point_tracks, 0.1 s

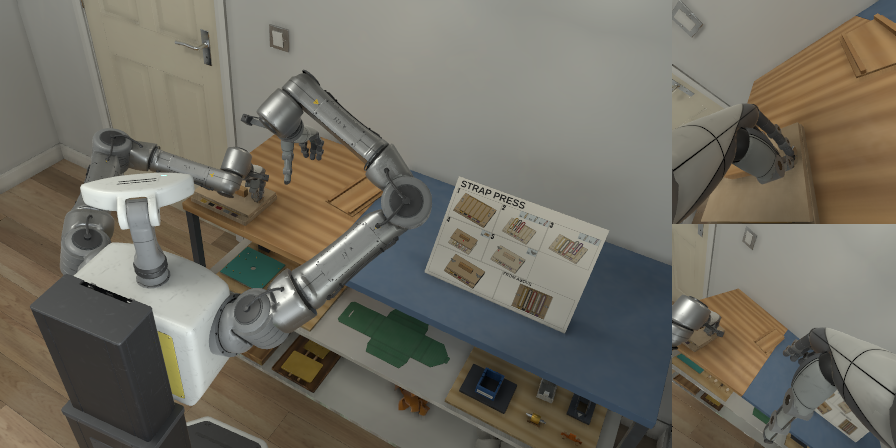R -96 -144 1481, -4 76 64, 45 -56 70, 104, tips 9 -10 133, 25 112 135, 7 113 135, -11 113 131. L -256 -89 1947, -4 76 65, -23 63 -75, 0, tips 17 -43 133, 24 -58 135, 3 -50 131, -11 -44 63. Base. Camera 1258, 4 -76 -65
0: (296.4, 122.4, 1.404)
1: (283.5, 177.4, 1.438)
2: (308.3, 152.8, 1.524)
3: (0.009, -0.010, 0.133)
4: (0.025, 0.112, 0.135)
5: (0.007, 0.113, 0.135)
6: (-0.011, 0.113, 0.131)
10: (254.6, 165.1, 1.869)
11: (255.3, 197.3, 1.940)
12: (257.3, 193.6, 1.955)
13: (0.017, -0.043, 0.133)
14: (0.024, -0.058, 0.135)
15: (0.003, -0.050, 0.131)
16: (-0.011, -0.044, 0.063)
base: (0.000, 0.000, 0.000)

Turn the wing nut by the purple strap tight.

0: (296.3, 122.3, 1.405)
1: (283.5, 177.3, 1.439)
2: (308.3, 152.7, 1.525)
10: (254.4, 164.9, 1.873)
11: (254.3, 197.0, 1.944)
12: (257.8, 193.9, 1.957)
13: (0.019, -0.072, 0.119)
14: (0.021, -0.040, 0.127)
15: (0.005, -0.042, 0.126)
16: (-0.011, -0.045, 0.061)
base: (0.000, 0.000, -0.001)
